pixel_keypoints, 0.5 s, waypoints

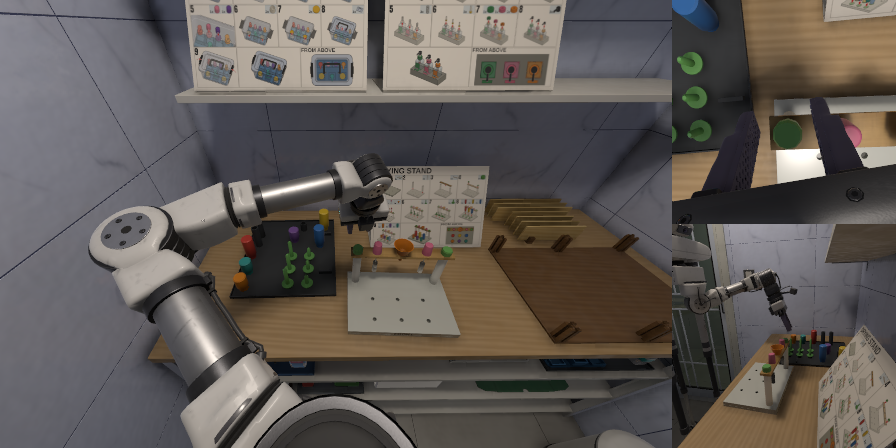R 63 11 628, -1 45 90, 99 -13 7, 40. Base. Camera 640, 0 -76 -65

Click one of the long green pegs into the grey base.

R471472678464517619478506642
